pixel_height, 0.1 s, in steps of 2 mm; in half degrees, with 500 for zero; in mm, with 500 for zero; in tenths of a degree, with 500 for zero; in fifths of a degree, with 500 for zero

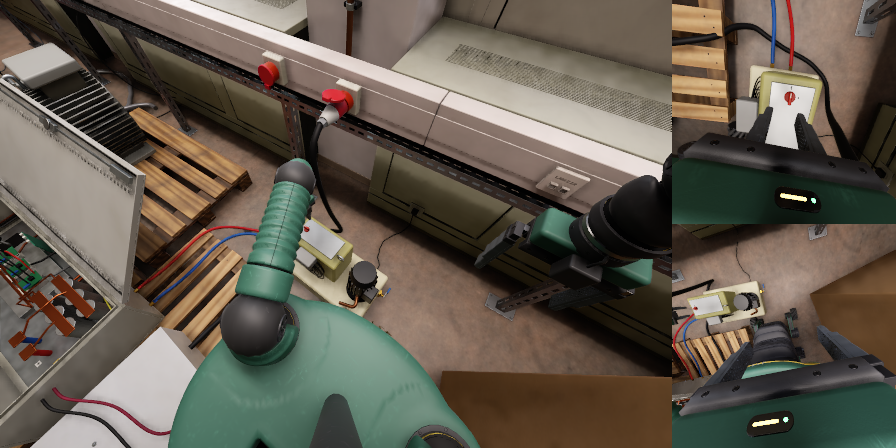R 301 403 125, 0 100 0, 82 0 -57, 110. L -140 960 568, 0 100 -1, 67 1 74, 39. Base. Head 35 60. Camera 1431, 0 87 50, 100 0 0

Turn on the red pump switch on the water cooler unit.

R518279514 L304221221502491500500 B500500500
